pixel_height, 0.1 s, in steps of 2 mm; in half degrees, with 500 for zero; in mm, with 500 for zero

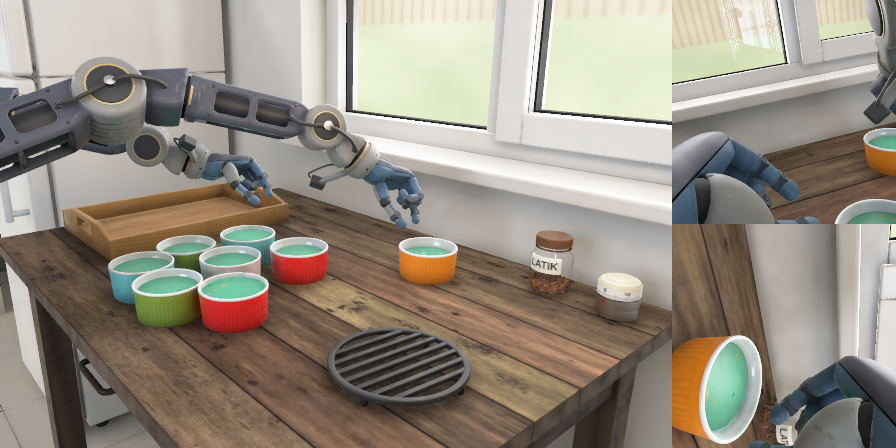R 124 286 960, 40 83 -39, 76 -6 65, 9, tips 13 24 104, 13 54 105, 5 37 63, -8 34 56. L -137 262 1038, 64 70 -31, -64 26 -72, 9, tips 13 -24 105, 13 -54 105, 5 -37 62, -9 -33 56. Camera 1159, 0 29 96, 100 0 0

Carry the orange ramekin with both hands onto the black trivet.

R406222433500501500501i501500500m500500500r500500500 L260194448500500500501t500501500i500499500m500500500r500500500
